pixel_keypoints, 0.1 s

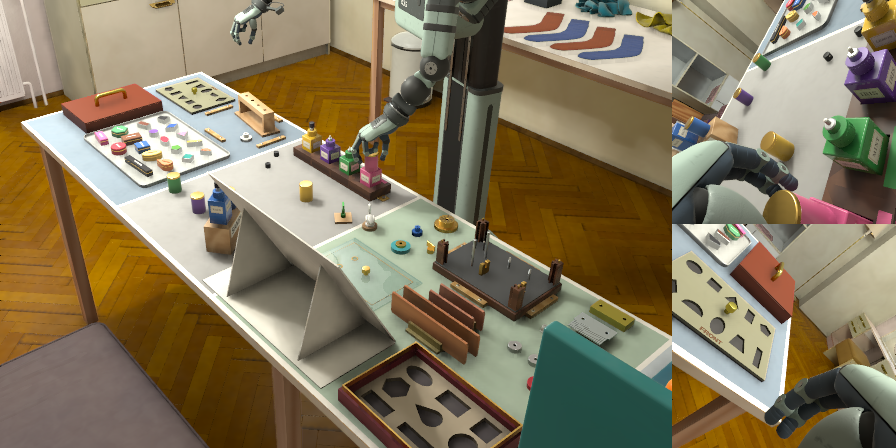R -303 -607 2393, -10 84 54, -93 11 -34, 24, tips 12 21 105, 20 57 106, 5 58 106, -8 34 55. L 86 -163 1769, -1 83 56, 98 -9 15, 44, tips 13 -11 104, 20 -67 105, 6 -68 105, -9 -34 52. Base. Camera 942, 0 -83 -56

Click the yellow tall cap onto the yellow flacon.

R409172500416226501401226499t500500500m500500500r500500500 L536328497545394497522396498t500499500i500500500m500500500r500500503 B500500500
